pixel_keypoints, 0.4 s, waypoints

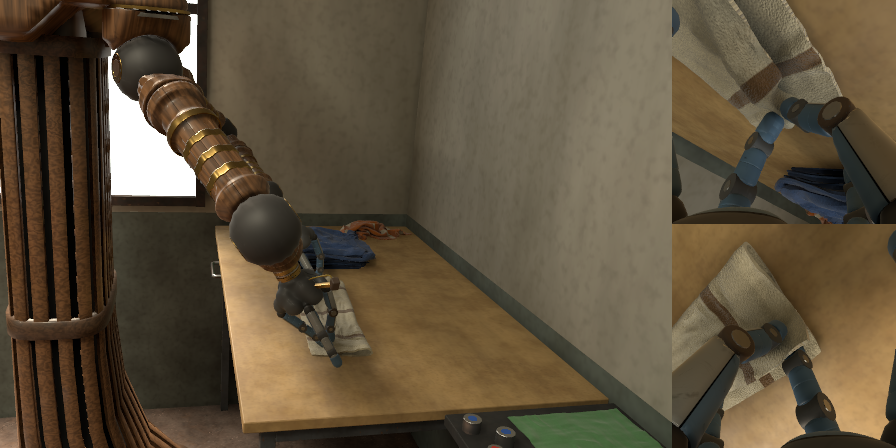R -27 264 1470, 42 83 35, -87 48 -8, 0, tips 0 -9 181, 116 0 177, 0 8 183, -116 0 177. L -69 157 1855, 42 83 35, -87 48 -9, 1, tips 0 9 179, 116 0 177, 1 -12 180, -115 0 177. Base. Camera 1484, 7 -96 -26

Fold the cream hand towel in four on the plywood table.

R462608501488666501481672501t500518490i500500500m500474486 L455530499470581499475578499t500486492i500500500m498520487r500500500 B500500500
